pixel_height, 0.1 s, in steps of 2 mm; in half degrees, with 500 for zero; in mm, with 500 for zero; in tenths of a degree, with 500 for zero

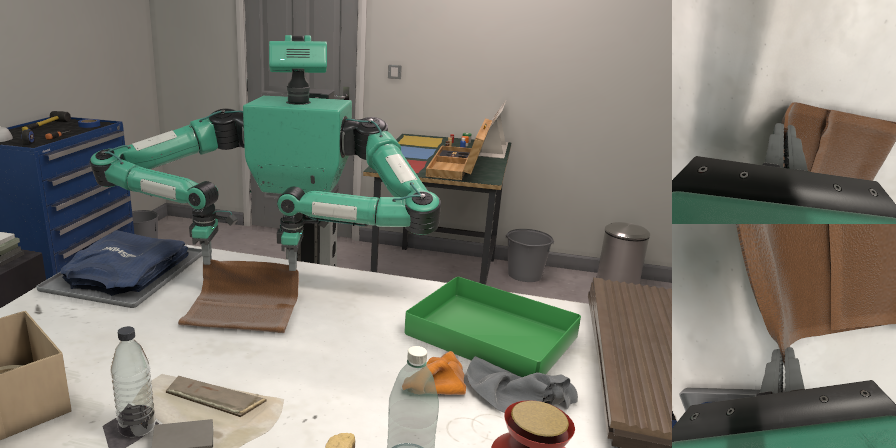R -379 781 1752, 1 100 3, -11 3 -99, 4. L -116 782 1716, 0 100 5, -11 5 -99, 3. Base. Camera 1687, 1 35 94, 100 -2 0

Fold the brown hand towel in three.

R204256461503500500497 L291262461504500499497 B500500500
